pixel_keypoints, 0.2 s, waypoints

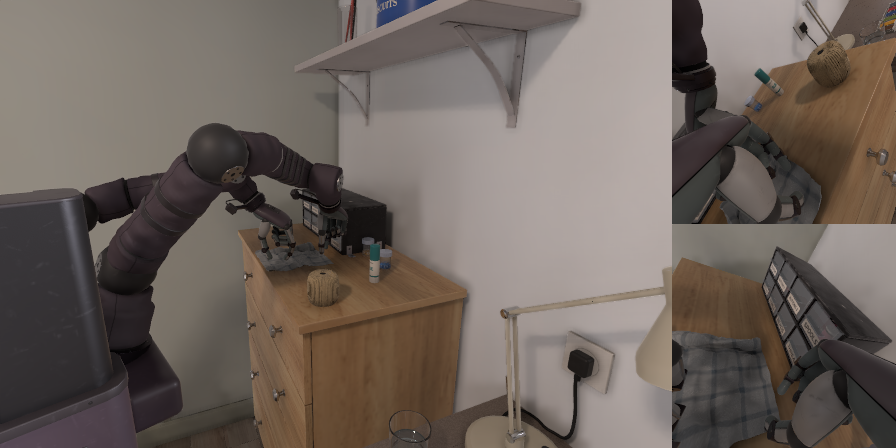R -35 69 1120, -12 95 29, 26 -25 93, 15, tips 15 19 139, 15 65 140, 7 35 80, -9 32 70, -22 32 63. L -165 89 1059, 1 93 37, -100 -2 9, 15, tips 15 -20 140, 15 -65 141, 6 -35 80, -9 -32 70, -22 -32 63. Camera 410, 0 -97 -26

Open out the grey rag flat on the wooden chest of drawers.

R492475499486534504489530496t501501500i500499500m500500499r500500500l500500499 L438485500437544500446545501t500500500i499499499m500500501r501500500l500500500
